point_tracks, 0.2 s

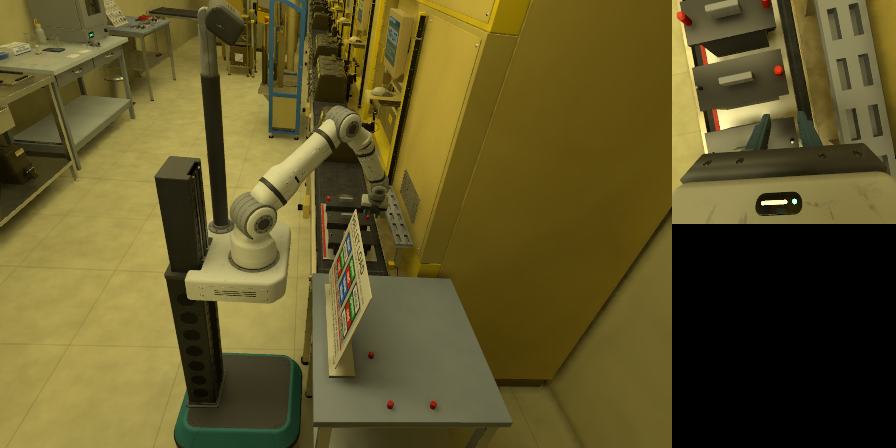R 157 -41 1727, -8 51 85, 99 12 2, 38. Base. Camera 1048, 10 -82 -56
0: (374.6, 198.4, 1.624)
1: (363.8, 213.0, 1.726)
2: (376.7, 214.5, 1.727)
base: (0.000, 0.000, 0.000)

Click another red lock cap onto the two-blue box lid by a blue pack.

0: (377.6, 206.1, 1.579)
1: (364.6, 221.0, 1.677)
2: (377.6, 221.5, 1.685)
